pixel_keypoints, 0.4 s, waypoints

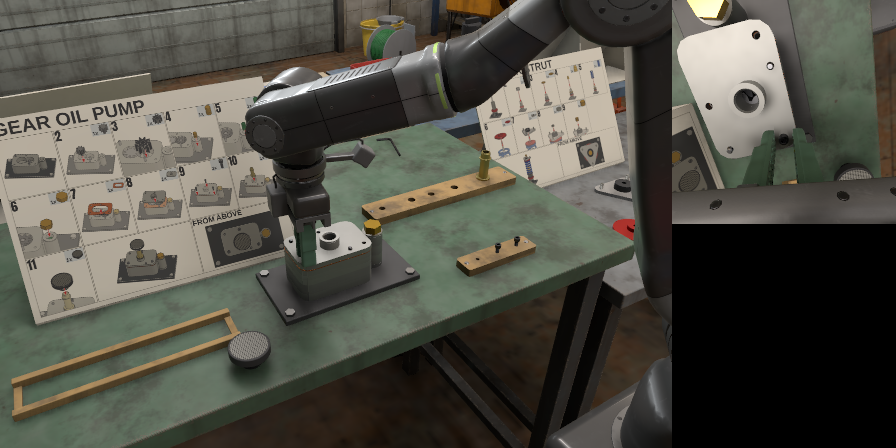R -43 41 811, 3 84 54, 31 50 -81, 17. Camera 1401, -3 -84 -54

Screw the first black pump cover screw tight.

R463433500457540488481545513
